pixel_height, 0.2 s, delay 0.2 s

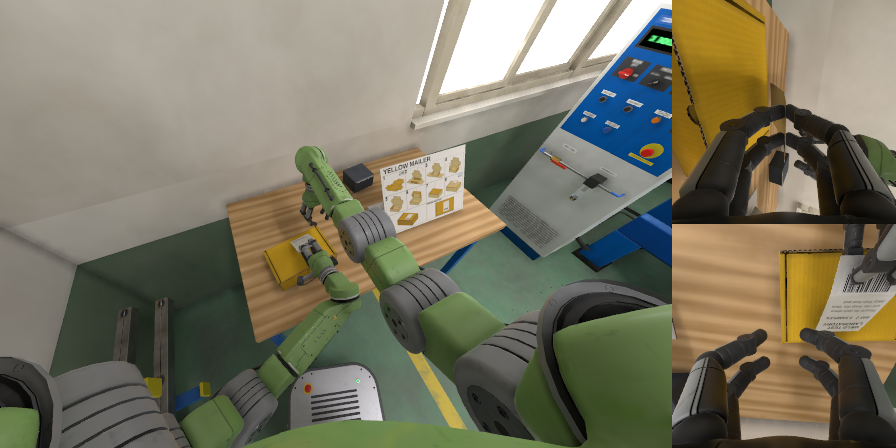R -66 658 531, 2 100 -3, -84 0 -54, 35, tips 18 -26 146, 18 26 146, -18 26 146, -18 -25 146. L -102 676 410, -51 31 80, -17 -95 26, 0, tips 19 5 146, 18 -4 145, -18 -4 145, -18 6 145. Base. Head -7 53. Camera 825, 0 80 60, 100 0 0

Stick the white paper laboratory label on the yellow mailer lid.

R317216167500500500501t500500500i500500500m500500500r500500500 L306247136495500497500t500473482i499531481m499529482r499464473 B500500500 E500500
